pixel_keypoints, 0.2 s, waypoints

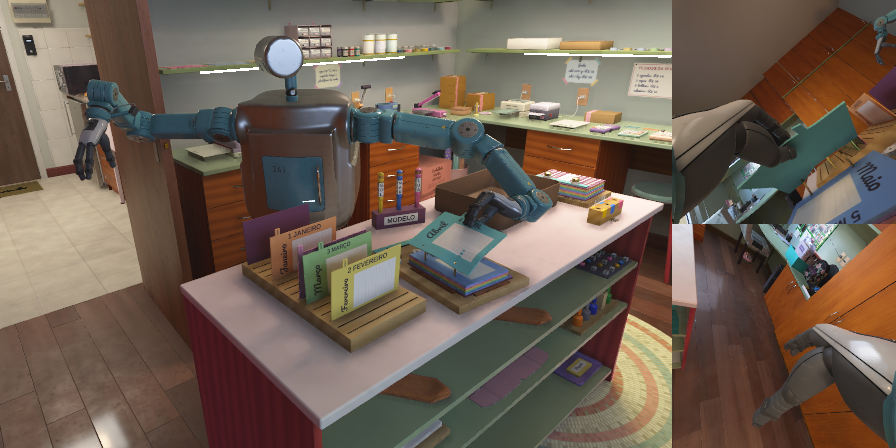R -659 -152 1302, 3 92 38, -17 38 -91, 96, tips 15 -12 123, 21 106 124, 4 106 125. L 330 -1 1146, -73 64 -23, 44 70 56, 0, tips 15 -41 124, 21 -54 125, 4 -55 125. Base. Camera 1385, -3 -92 -38

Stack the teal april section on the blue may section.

R255353500 L665461507636514512632504508t501489495i500507497m500504498 B500500499
